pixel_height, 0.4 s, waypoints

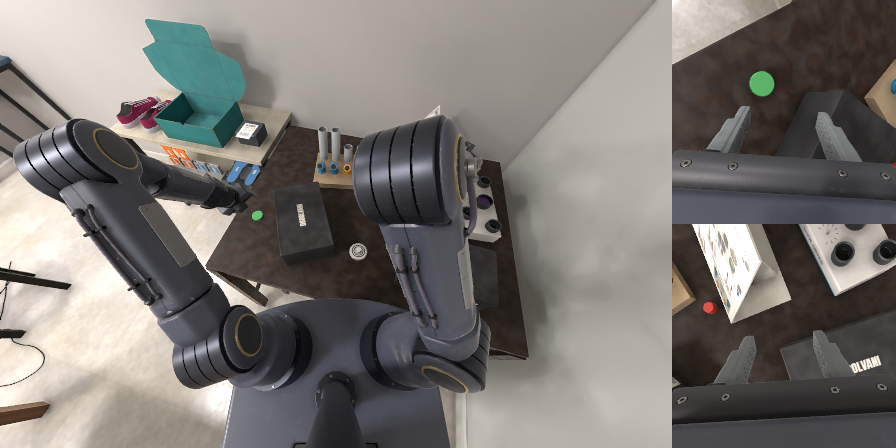R 303 536 428, 23 90 37, 84 0 -54, 62. L -332 682 501, 6 88 48, 75 -36 56, 71. Base. Head 0 59. Camera 847, 0 86 52, 100 0 0

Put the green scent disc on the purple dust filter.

R423193337499500500500 L253210067490540542500 B500500500
